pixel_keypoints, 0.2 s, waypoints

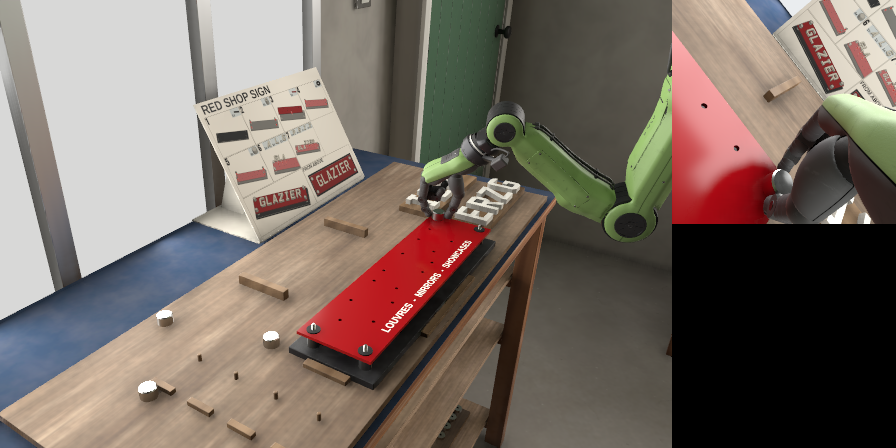R 206 -25 1183, 2 82 57, -97 -12 22, 13, tips 15 27 124, 16 65 125, 6 45 74, -10 40 66. Base. Camera 579, 1 -89 -45

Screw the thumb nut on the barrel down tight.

R605402500611482500591478501t496497500i504503500m500500500r500500499
